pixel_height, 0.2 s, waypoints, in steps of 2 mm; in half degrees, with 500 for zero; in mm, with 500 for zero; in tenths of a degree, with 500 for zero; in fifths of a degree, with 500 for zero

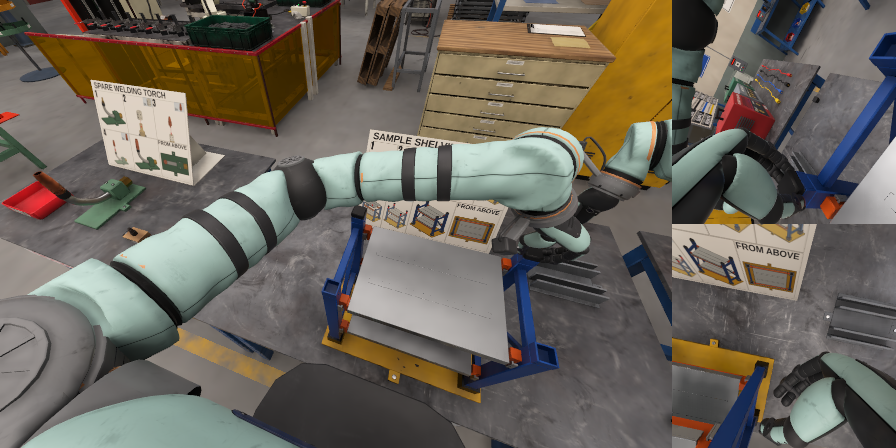R 394 400 276, -75 37 -54, 33 93 17, 24, tips 13 21 105, 18 58 105, 4 58 105. L 315 355 214, 9 97 22, -94 1 34, 19, tips 10 -23 104, 17 -55 104, 3 -55 105. Base. Head 19 46. Camera 1393, -3 78 63, 100 3 0

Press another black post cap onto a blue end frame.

R545237496t500500499i500500500m500501499 L529257513500500501485t507463481i500523489m501515494 B500500500
